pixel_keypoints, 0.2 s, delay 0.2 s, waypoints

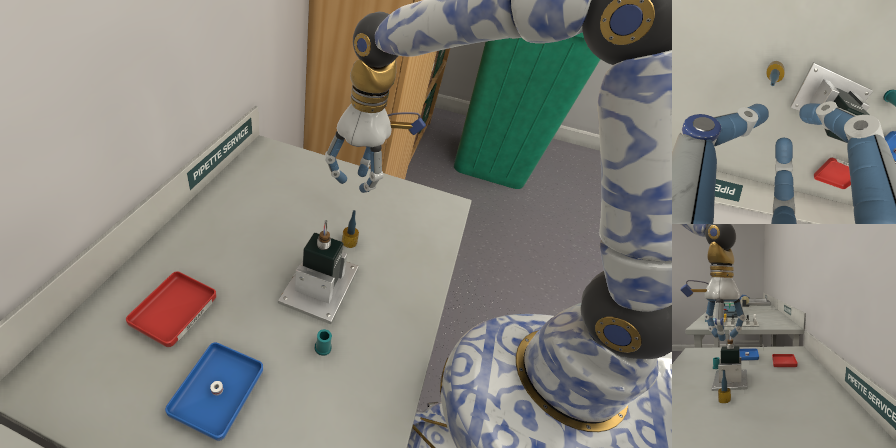R 38 -87 795, -9 72 69, -48 58 -66, 34, tips 0 -25 147, 22 13 147, -21 12 146. Base. Camera 1433, 9 -72 -69

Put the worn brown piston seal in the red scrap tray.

R508354389511435403490459398i500500500m500500501 B501500501
